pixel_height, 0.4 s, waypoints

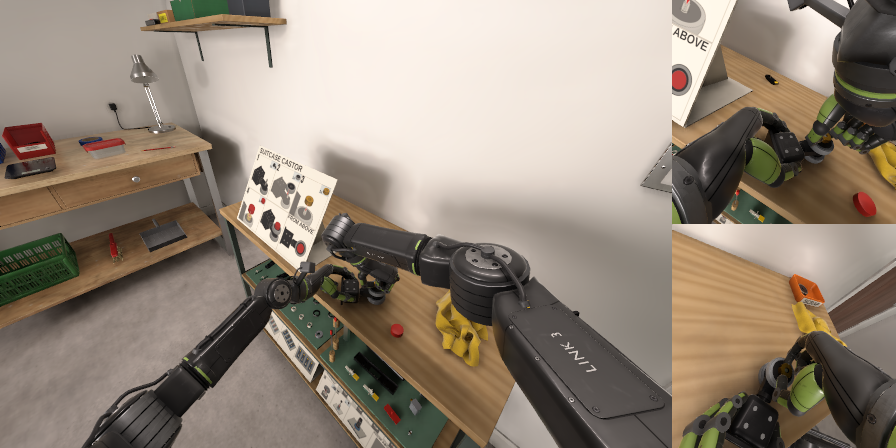R 110 535 482, -1 100 0, 100 1 7, 7, tips 18 32 106, 18 64 107, 7 43 65, -10 40 58, -22 40 53. L 40 547 487, 83 56 -5, -8 3 -100, 45, tips 20 -17 124, 25 -78 125, 8 -77 125, -10 -43 56, -22 -41 51. Base. Camera 576, 0 56 83, 100 0 0

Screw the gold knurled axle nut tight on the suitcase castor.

R377287040500440500504t501496501i500501500m500500500r500500501l500500500 L349294013497501502485t502447475i496530491m497528489r500500500l500500500 B500500500
